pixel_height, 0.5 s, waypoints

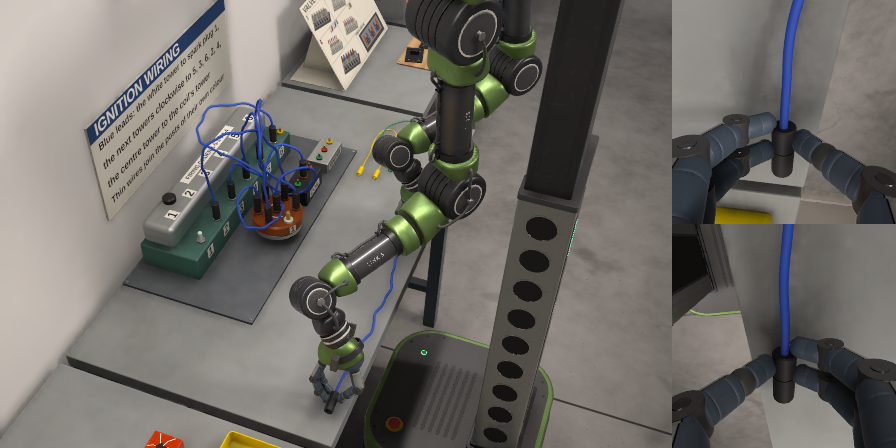R 193 1395 1500, 1 99 17, -93 -5 36, 10, tips 0 -14 143, 12 13 146, -12 13 145. L -6 1395 997, -11 98 -14, 93 6 -37, 11, tips 0 14 144, 12 -14 146, -12 -13 146. Base. Camera 1420, 0 68 73, 100 0 0

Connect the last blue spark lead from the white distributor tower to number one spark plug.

R406203091478515529490t500516493i500484493m500485493 L312351102527485522489t500478489i500520491m500521490 B500500500
